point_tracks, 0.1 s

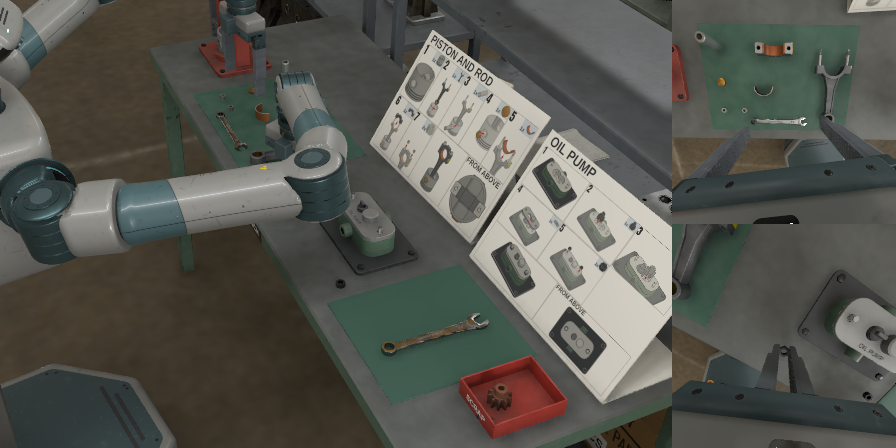R -83 -50 1878, -2 79 61, 73 43 -53, 16. L -209 -336 2065, -2 79 61, 55 52 -65, 128. Base. Camera 1958, 2 -79 -61
0: (295.0, 150.4, 1.804)
1: (289.1, 195.2, 1.887)
2: (301.5, 202.4, 1.868)
10: (241.5, 27.9, 1.991)
11: (259.6, 90.0, 2.017)
12: (228.2, 63.1, 2.113)
base: (0.000, 0.000, 0.000)

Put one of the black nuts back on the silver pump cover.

0: (312.9, 133.1, 1.778)
1: (309.5, 180.7, 1.857)
2: (315.3, 185.2, 1.845)
10: (241.6, 27.9, 1.991)
11: (259.6, 90.0, 2.017)
12: (228.3, 63.0, 2.113)
